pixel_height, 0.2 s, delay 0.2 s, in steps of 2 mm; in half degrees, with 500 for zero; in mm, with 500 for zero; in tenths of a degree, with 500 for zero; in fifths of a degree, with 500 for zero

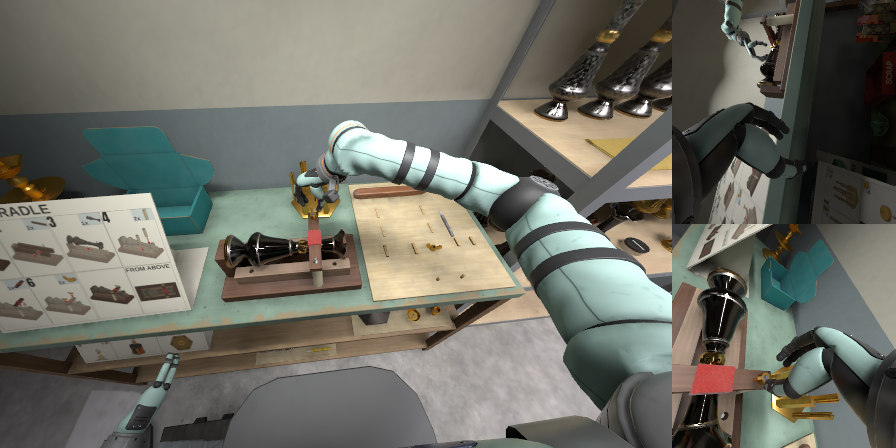R -56 392 385, 1 100 0, -86 1 50, 30, tips 13 18 104, 18 60 106, 4 61 105. L -388 626 76, -31 50 81, -53 61 -59, 44, tips 13 -10 104, 17 -67 105, 3 -67 105. Base. Head -6 44. Camera 1385, 1 77 64, 100 -1 0

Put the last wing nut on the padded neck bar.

R341208491500525500499t499500500i500500500m500500500 L166367379t500500500 B500500500
